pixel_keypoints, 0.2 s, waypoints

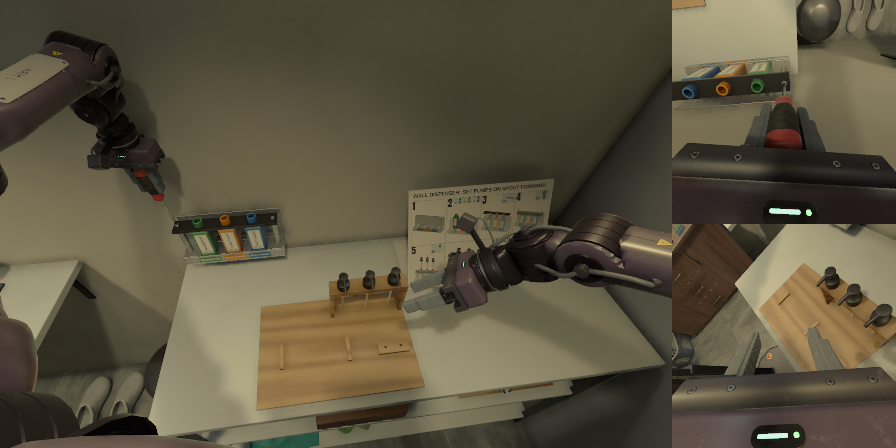R 144 132 562, -74 42 52, 40 -35 85, 56. L -428 -88 711, -1 62 78, -100 -5 2, 29. Base. Head 16 47. Camera 810, 0 -68 -73

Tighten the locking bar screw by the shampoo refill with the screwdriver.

R641573501573623501580589501 L290380501313444498322441505 B500500500
